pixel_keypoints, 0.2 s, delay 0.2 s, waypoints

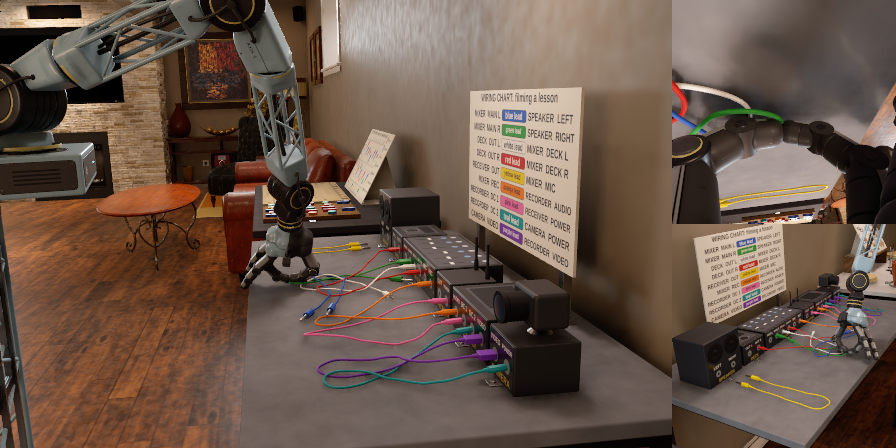R -119 143 1579, -6 80 60, -100 -9 3, 0, tips 0 -12 158, 30 107 170, 0 6 161, -30 106 170. Camera 469, -3 -98 -20

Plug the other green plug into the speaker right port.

R453522498456577499448576499t500511493i500492505m500480487r500492505
